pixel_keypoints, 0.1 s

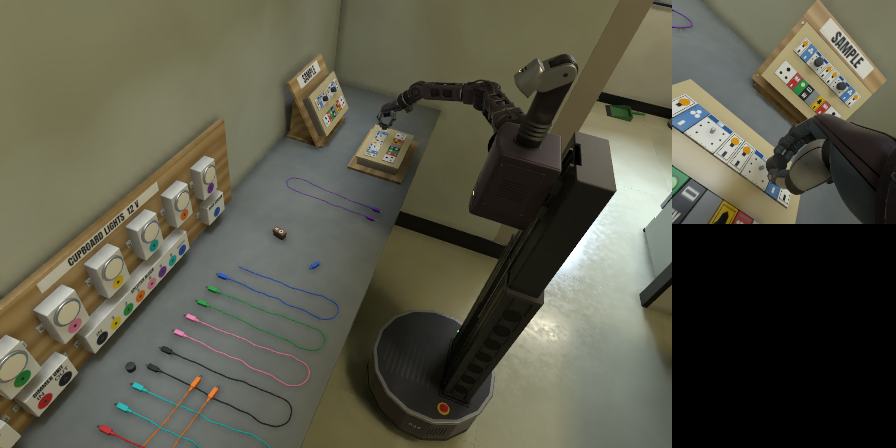R 205 -410 1753, -10 71 69, -92 -33 21, 15, tips 13 26 104, 20 55 105, 5 54 105, -9 36 47, -18 35 43. Base. Camera 1026, 10 -71 -70

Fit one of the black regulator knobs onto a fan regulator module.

R553312500550352501545350499t501511497i499493498m500495498r500500500l500500500 B500500500
